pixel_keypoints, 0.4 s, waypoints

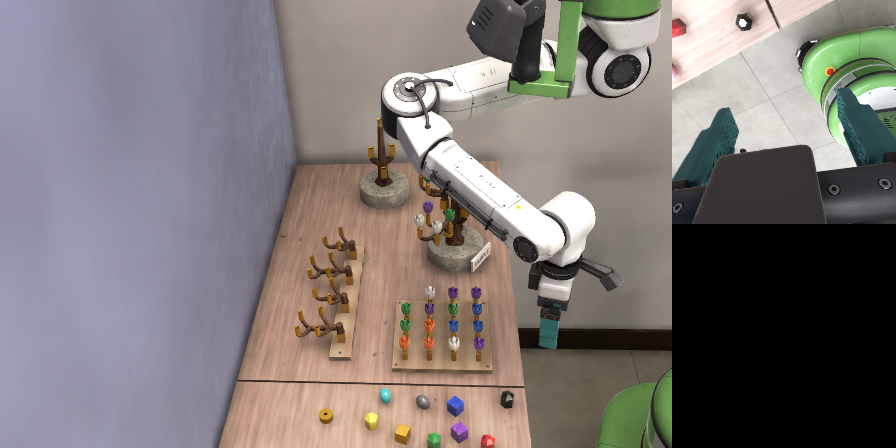R 385 172 1303, 10 80 60, 38 -58 72, 91. Base. Camera 1149, -10 -79 -60

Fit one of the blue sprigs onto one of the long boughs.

R658531577653618591659590557 B500500500
